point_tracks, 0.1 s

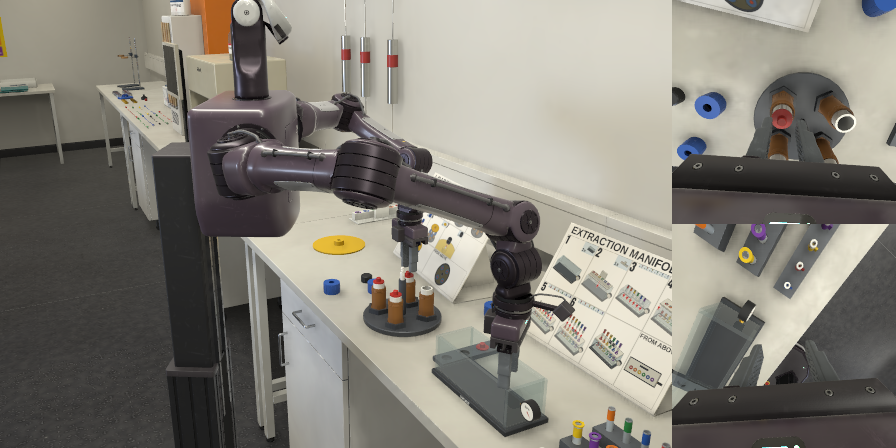R 308 266 1186, 2 95 32, -45 29 -84, 53. L 196 110 1780, 2 95 32, 43 28 -86, 28. Base. Camera 810, -2 -95 -32
0: (511.3, 311.3, 1.148)
1: (511.5, 362.4, 1.217)
2: (502.2, 382.0, 1.156)
10: (408.6, 221.7, 1.741)
11: (412.8, 267.1, 1.759)
12: (403.4, 261.1, 1.800)
base: (0.000, 0.000, 0.000)

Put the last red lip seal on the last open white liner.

0: (511.0, 311.1, 1.148)
1: (511.3, 362.3, 1.217)
2: (502.0, 381.9, 1.156)
10: (416.3, 220.4, 1.711)
11: (421.7, 266.9, 1.727)
12: (409.8, 260.3, 1.772)
